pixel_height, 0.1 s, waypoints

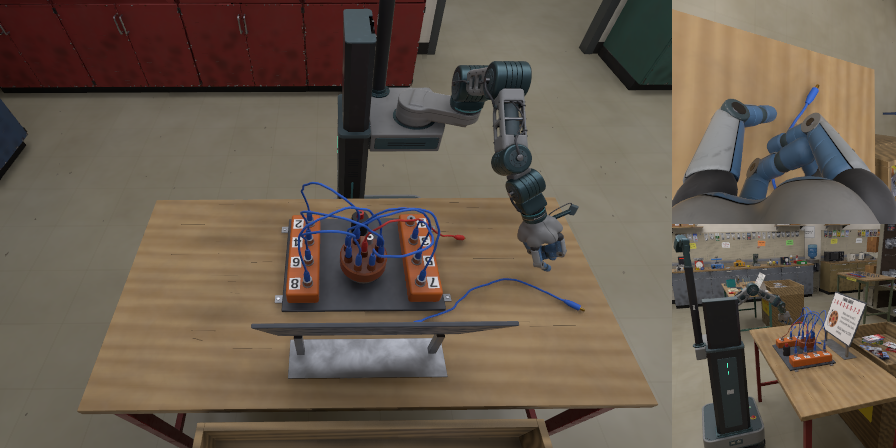R 604 911 588, 47 81 -35, -61 1 -79, 25, tips 0 -27 158, -15 0 130, 0 18 157, 23 0 97. Base. Camera 990, 0 78 62, 100 0 0

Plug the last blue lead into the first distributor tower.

R560277066502495491500i498500497m500500500r501500502 B501500499
